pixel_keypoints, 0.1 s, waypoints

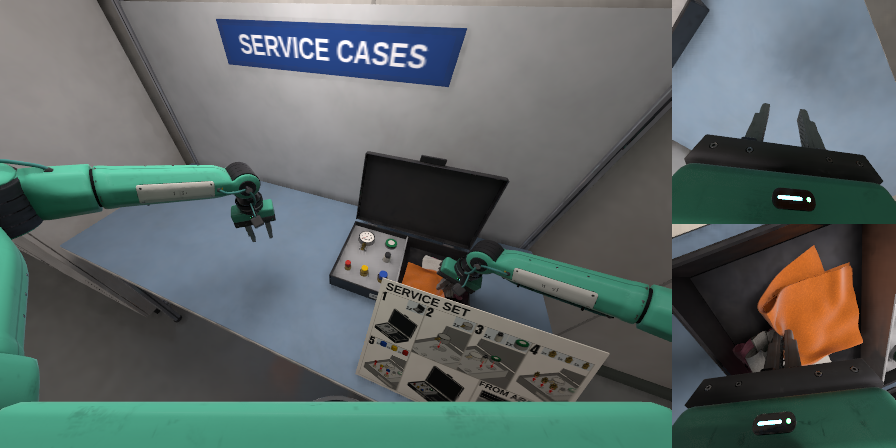R 353 212 747, -18 60 78, -84 -50 19, 3. L -233 36 703, 0 69 72, -96 21 -20, 41. Base. Head 0 46. Camera 722, 0 -70 -72

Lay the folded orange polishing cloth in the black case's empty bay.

R625569500609598498598588502 L414473499416519499435513499 B500499500 E505500
